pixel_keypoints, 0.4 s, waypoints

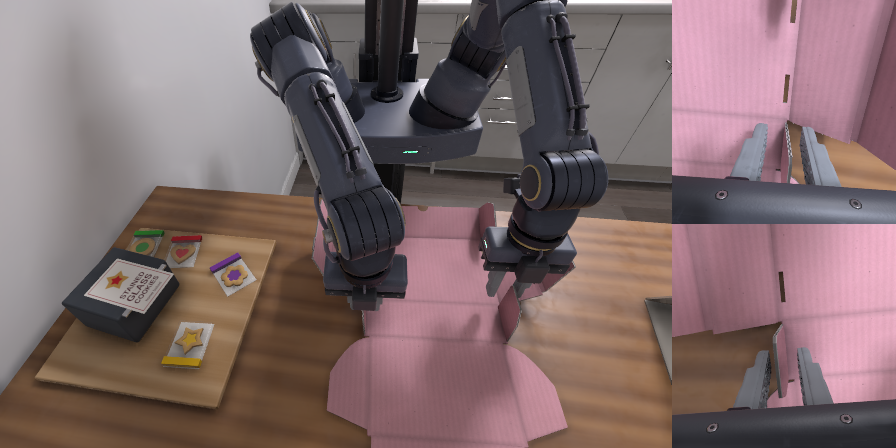R 47 125 590, 6 56 82, 100 3 -9, 24. L 272 104 591, 3 69 72, 100 3 -8, 30. Base. Camera 563, -4 -69 -72

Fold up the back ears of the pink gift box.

R528564499521614498534615502 L692521502683594502652592503 B500500500
